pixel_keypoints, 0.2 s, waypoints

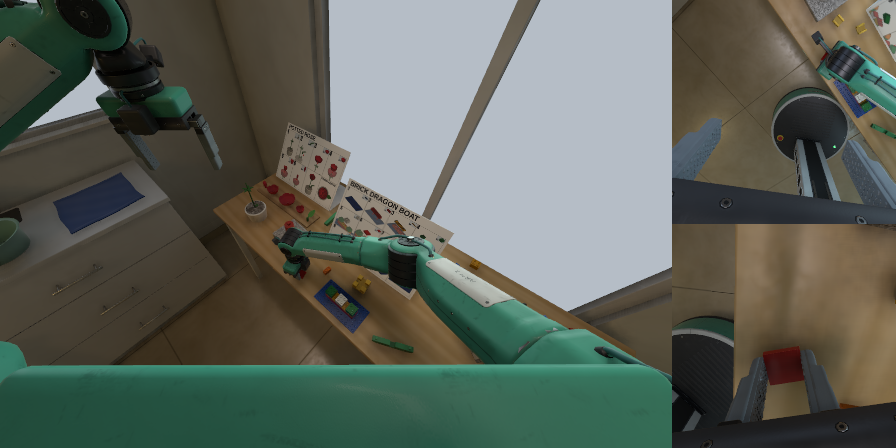R -139 191 875, 0 64 77, 43 -70 58, 31. L -285 -116 420, 0 64 77, 100 0 0, 110. Base. Camera 827, 0 -64 -77

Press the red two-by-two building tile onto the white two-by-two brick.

R461537461462570468468557461 L306302498383406499314406498 B500500500
